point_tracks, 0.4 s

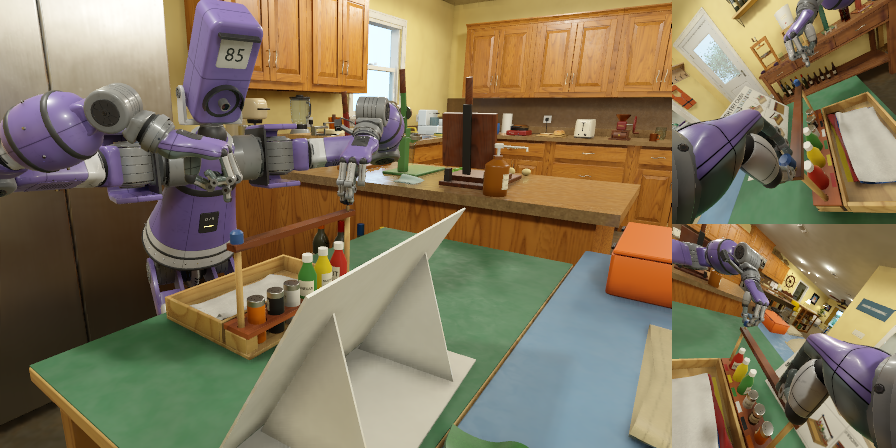R -193 -49 782, 29 88 38, 95 -31 0, 0, tips 21 44 80, 17 46 124, 6 44 75, -10 41 66. L 28 -60 967, -8 99 15, 27 -12 96, 13, tips 15 -33 124, 24 -62 126, 6 -61 125, -10 -43 56. Base. Camera 424, 1 -97 -26
0: (197.9, 130.1, 0.737)
1: (220.2, 197.1, 0.782)
2: (231.0, 193.5, 0.782)
3: (0.021, 0.044, 0.080)
4: (0.017, 0.046, 0.124)
5: (0.006, 0.044, 0.075)
6: (-0.010, 0.041, 0.066)
10: (352.4, 139.7, 0.949)
11: (349.5, 195.0, 0.983)
12: (345.9, 195.9, 0.951)
13: (0.015, -0.033, 0.124)
14: (0.024, -0.062, 0.126)
15: (0.006, -0.061, 0.125)
16: (-0.010, -0.043, 0.056)
base: (0.000, 0.000, 0.000)

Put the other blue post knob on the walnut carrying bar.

0: (197.7, 130.2, 0.736)
1: (220.0, 197.2, 0.782)
2: (230.8, 193.6, 0.782)
4: (0.017, 0.047, 0.125)
5: (0.007, 0.044, 0.074)
10: (352.1, 142.4, 0.951)
11: (348.6, 197.7, 0.978)
12: (346.4, 198.3, 0.959)
13: (0.017, -0.053, 0.117)
14: (0.021, -0.049, 0.121)
15: (0.006, -0.052, 0.121)
